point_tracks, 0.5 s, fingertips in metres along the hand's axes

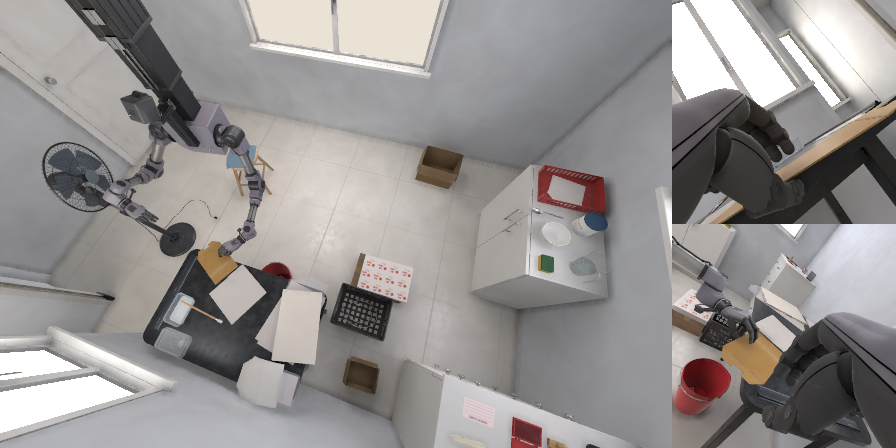R -1098 -36 1506, 31 52 80, 78 34 -52, 30, tips 15 24 125, 23 70 125, 5 70 125, -11 40 66, -27 38 60. L -737 197 1633, -57 75 34, 47 -5 88, 28, tips 15 -26 124, 22 -68 125, 5 -69 125, -11 -40 65, -27 -37 59. Base. Camera 2296, -6 -39 -92
0: (134.0, 205.6, 1.410)
1: (151.3, 215.7, 1.519)
2: (154.6, 218.4, 1.493)
3 thumb: (0.015, 0.024, 0.125)
4 index: (0.023, 0.070, 0.125)
5 middle: (0.005, 0.070, 0.125)
6 ring: (-0.011, 0.040, 0.066)
7 little: (-0.027, 0.038, 0.060)
10: (230.2, 239.8, 1.592)
11: (225.5, 252.6, 1.654)
12: (219.2, 253.7, 1.612)
13 thumb: (0.015, -0.026, 0.124)
14 index: (0.022, -0.068, 0.125)
15 middle: (0.005, -0.069, 0.125)
16 ring: (-0.011, -0.040, 0.065)
17 little: (-0.027, -0.037, 0.059)
base: (0.000, 0.000, 0.000)

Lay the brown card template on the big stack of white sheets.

0: (134.0, 205.6, 1.410)
1: (151.3, 215.7, 1.519)
2: (154.7, 218.4, 1.493)
4 index: (0.022, 0.070, 0.125)
6 ring: (-0.011, 0.040, 0.067)
10: (229.8, 239.5, 1.587)
11: (224.4, 252.4, 1.644)
12: (219.5, 253.3, 1.612)
13 thumb: (0.015, -0.030, 0.124)
14 index: (0.022, -0.061, 0.125)
15 middle: (0.005, -0.061, 0.125)
